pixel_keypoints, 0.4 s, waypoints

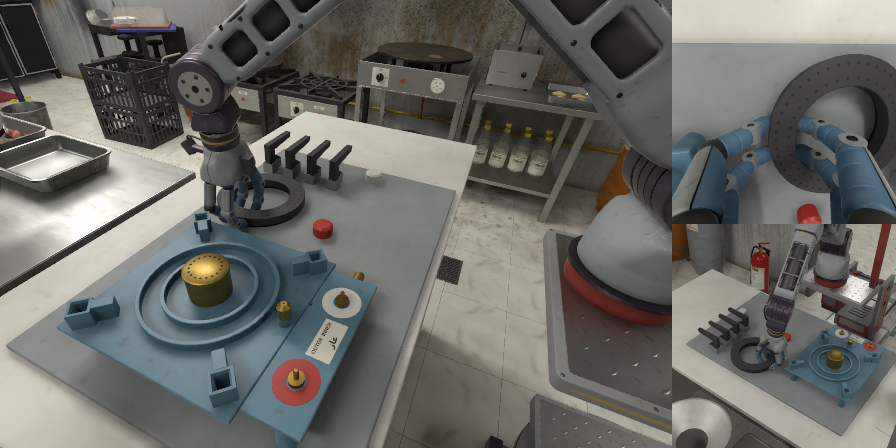R -181 -23 666, 1 72 69, 42 -63 66, 25, tips 19 -20 146, 18 20 146, -18 20 146, -18 -20 146. Base. Camera 417, 4 -80 -59

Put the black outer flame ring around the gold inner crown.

R385398476399483500408466482t500526488i500465482m500466483r500533484 B500500500
